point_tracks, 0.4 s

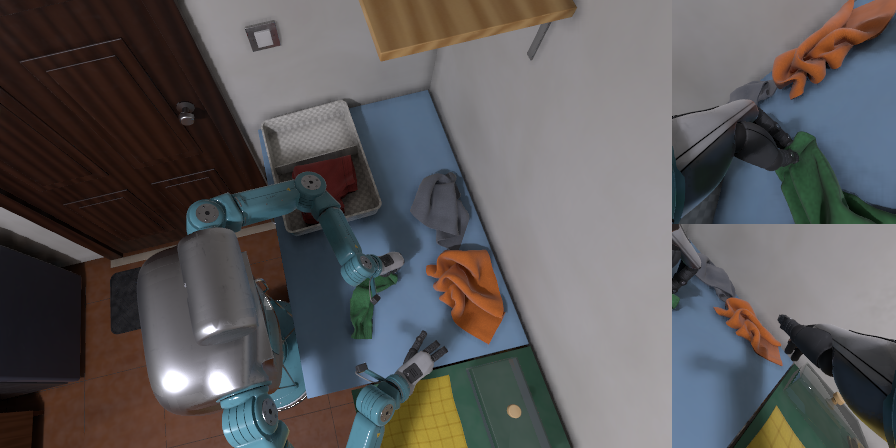R 233 357 1070, 38 14 91, 74 -63 -21, 0, tips 64 96 80, 23 81 105, 5 85 111. L 169 145 1250, 9 36 93, -84 53 -13, 1, tips 15 -34 125, 21 -50 125, 8 -50 127. Base. Camera 2044, -7 -37 -93
0: (413.7, 365.9, 0.961)
1: (419.8, 359.7, 1.073)
2: (425.8, 355.5, 1.068)
3: (0.064, 0.096, 0.080)
4: (0.023, 0.081, 0.105)
5: (0.005, 0.085, 0.111)
10: (391.2, 259.3, 1.138)
11: (386.8, 271.6, 1.248)
12: (392.3, 267.9, 1.251)
13: (0.015, -0.034, 0.125)
14: (0.021, -0.050, 0.125)
15: (0.008, -0.050, 0.127)
base: (0.000, 0.000, 0.000)

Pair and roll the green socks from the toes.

0: (413.5, 366.0, 0.960)
1: (419.8, 359.8, 1.072)
2: (425.7, 355.5, 1.068)
5: (0.004, 0.085, 0.111)
10: (384.4, 261.5, 1.118)
11: (385.1, 271.2, 1.230)
12: (390.5, 267.5, 1.230)
13: (0.018, -0.064, 0.113)
14: (0.019, -0.032, 0.117)
15: (0.005, -0.038, 0.121)
